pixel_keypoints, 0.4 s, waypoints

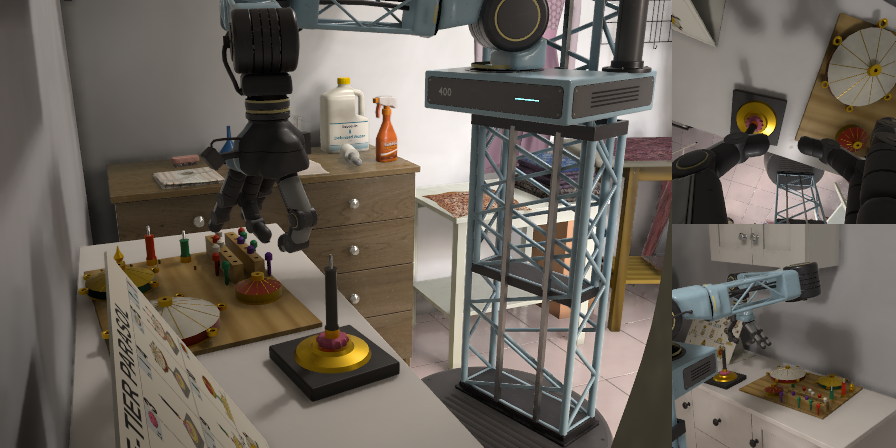R -86 28 932, 3 95 30, -62 -22 75, 33, tips 0 -30 157, 30 119 162, 0 27 160, -30 124 157. Base. Camera 1283, -2 -95 -30

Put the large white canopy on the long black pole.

R354458578367581572357562578t500500500i500505495m500500500r500499501 B500500500
